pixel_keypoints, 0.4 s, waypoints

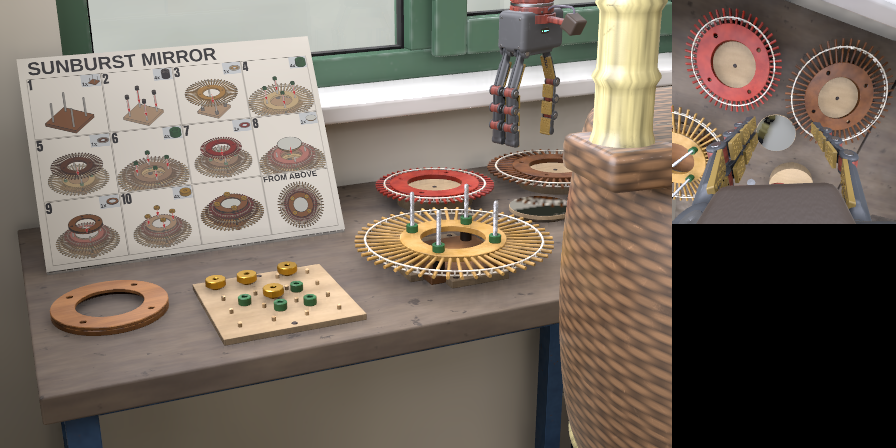R 291 -145 1446, 3 94 33, 77 -23 59, 84. Camera 474, -3 -94 -33

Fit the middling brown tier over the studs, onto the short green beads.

R701278535683401529711379539
